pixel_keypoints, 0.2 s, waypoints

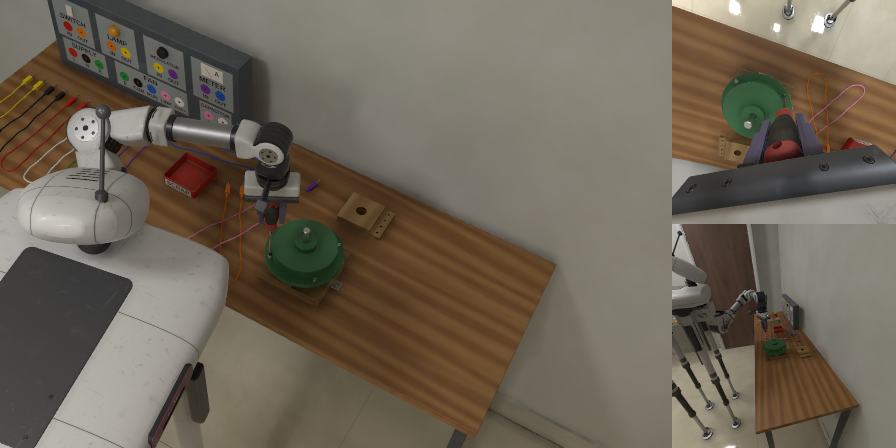R -137 -16 1726, -8 62 78, -100 -3 -8, 32. Base. Camera 1569, 8 -62 -78

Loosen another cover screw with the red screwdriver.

R435431499438489497431484502 B500500500
